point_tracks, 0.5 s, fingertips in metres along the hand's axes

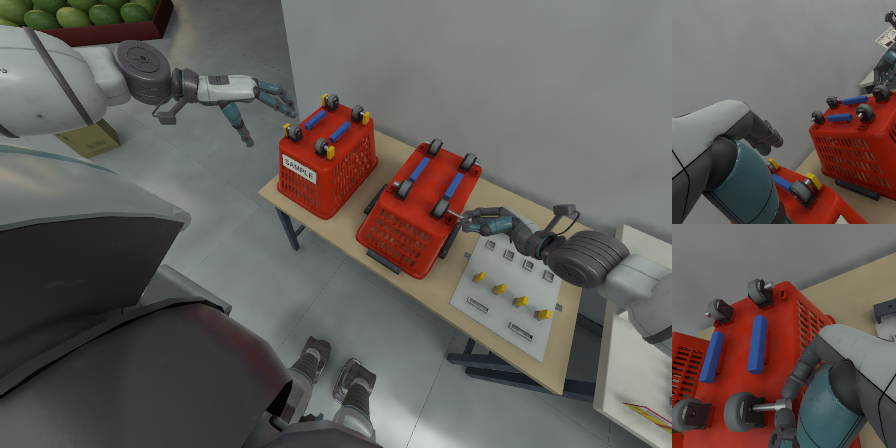R 351 -11 628, -80 -5 60, 57 -40 72, 3, tips 25 40 134, 27 72 136, 8 55 83. L -178 -260 596, 40 32 86, -85 49 21, 119, tips 21 14 152, 30 -130 154, 6 -130 154. Base. Camera 810, 0 -49 -87
0: (514.9, 220.8, 0.556)
1: (459.4, 220.6, 0.620)
2: (460.7, 217.4, 0.636)
3 thumb: (0.025, 0.040, 0.134)
4 index: (0.027, 0.072, 0.136)
5 middle: (0.008, 0.055, 0.083)
10: (232.1, 87.3, 0.493)
11: (248.0, 140.1, 0.611)
12: (288.9, 109.7, 0.581)
13 thumb: (0.021, 0.014, 0.152)
14 index: (0.030, -0.130, 0.154)
15 middle: (0.006, -0.130, 0.154)
base: (0.000, 0.000, 0.000)

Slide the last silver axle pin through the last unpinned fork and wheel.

0: (511.7, 220.2, 0.558)
1: (456.8, 219.9, 0.623)
2: (458.1, 217.1, 0.638)
3 thumb: (0.025, 0.044, 0.132)
4 index: (0.028, 0.068, 0.134)
5 middle: (0.008, 0.055, 0.084)
10: (232.1, 87.3, 0.493)
11: (248.0, 140.0, 0.611)
12: (289.0, 109.7, 0.581)
